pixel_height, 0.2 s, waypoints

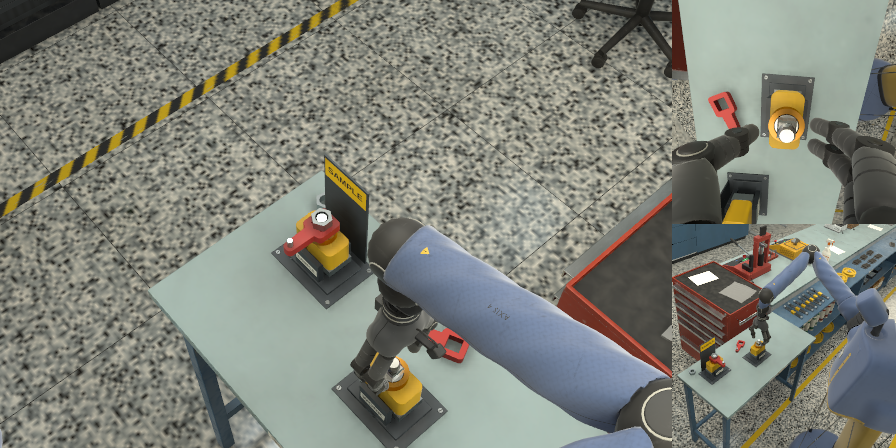R 92 1332 631, 0 100 1, -75 1 -67, 65, tips 0 -44 177, 15 43 178, -15 44 178. Camera 1496, 0 83 56, 100 0 0

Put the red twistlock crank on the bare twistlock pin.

R408340197500501500513t500493500i500507500m500507500
